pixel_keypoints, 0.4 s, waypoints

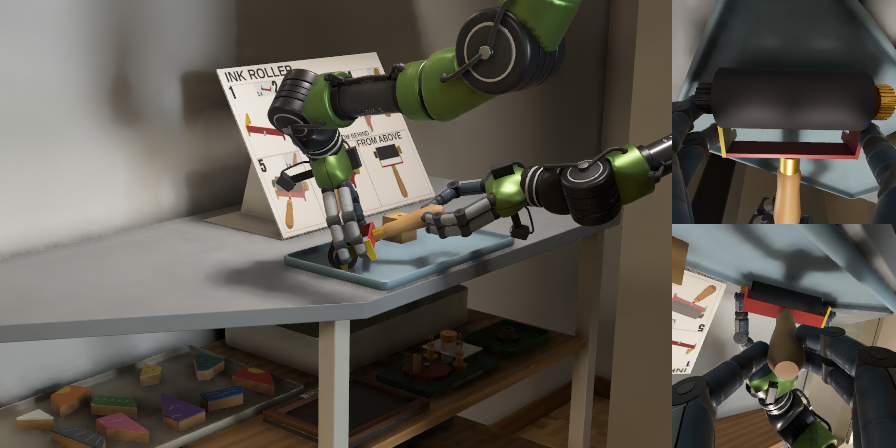R 144 -14 1659, -94 31 15, 5 53 -84, 19, tips 0 -19 145, 12 17 146, -12 19 147. L 31 21 1668, 32 92 22, 14 -27 95, 109, tips 0 67 146, 12 -66 147, -12 -53 147. Base. Camera 473, 1 -97 -25

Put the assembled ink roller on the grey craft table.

R673448500596485498595485503t500509497i500493498m500491497 L494406500523503496515535504t500474504i500518503m500522500 B500500500
